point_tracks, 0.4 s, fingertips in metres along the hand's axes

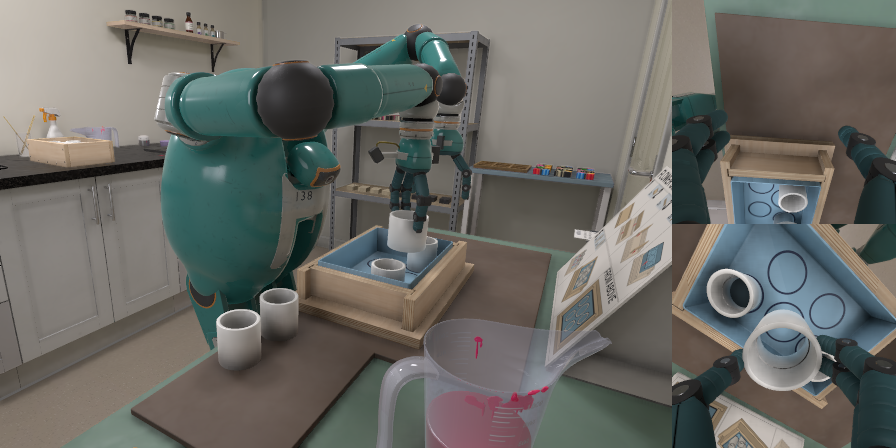R 137 -13 784, -3 96 29, -20 -29 94, 64, tips 0 -43 145, 12 38 147, -12 38 146. L 253 -84 1025, -4 96 28, 88 16 -45, 110, tips 0 64 146, 12 -63 147, -12 -63 147. Base. Camera 1214, 3 -96 -28
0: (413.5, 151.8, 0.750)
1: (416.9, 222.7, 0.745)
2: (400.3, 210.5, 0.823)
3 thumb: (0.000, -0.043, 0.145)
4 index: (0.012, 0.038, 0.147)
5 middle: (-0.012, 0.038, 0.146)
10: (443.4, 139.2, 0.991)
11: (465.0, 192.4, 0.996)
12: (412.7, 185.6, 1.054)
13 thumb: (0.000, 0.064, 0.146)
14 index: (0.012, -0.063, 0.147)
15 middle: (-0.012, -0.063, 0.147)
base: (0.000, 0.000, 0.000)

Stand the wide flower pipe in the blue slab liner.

0: (410.2, 174.6, 0.762)
1: (412.7, 243.0, 0.765)
2: (399.6, 231.6, 0.829)
3 thumb: (0.000, -0.026, 0.143)
4 index: (0.012, 0.024, 0.144)
5 middle: (-0.012, 0.025, 0.144)
10: (443.4, 139.2, 0.991)
11: (465.1, 192.4, 0.996)
12: (412.6, 185.6, 1.054)
13 thumb: (0.000, 0.064, 0.145)
